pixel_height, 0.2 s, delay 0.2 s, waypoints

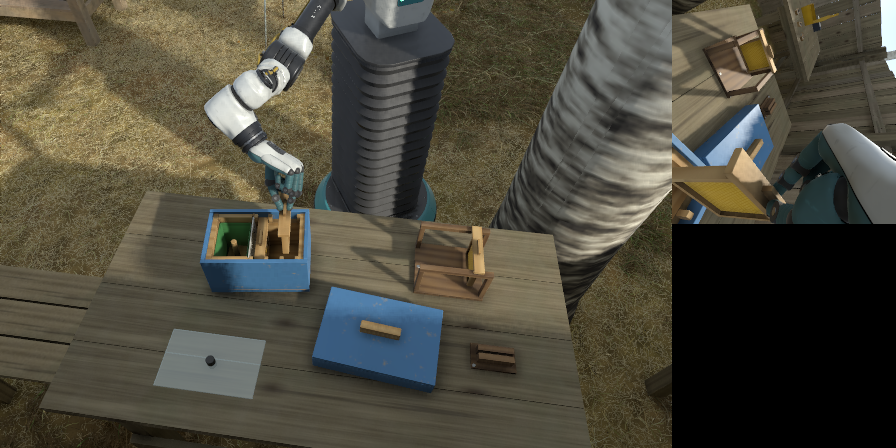R -97 760 622, 2 82 -57, 100 -6 -6, 0, tips 14 34 124, 17 52 126, 7 44 67, -10 41 59, -21 40 53. Base. Camera 1037, 1 80 60, 100 -1 0

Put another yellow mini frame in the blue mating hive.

R269200259500499500501t501507498i501494498m500500500r500500500l500499501 B500500500
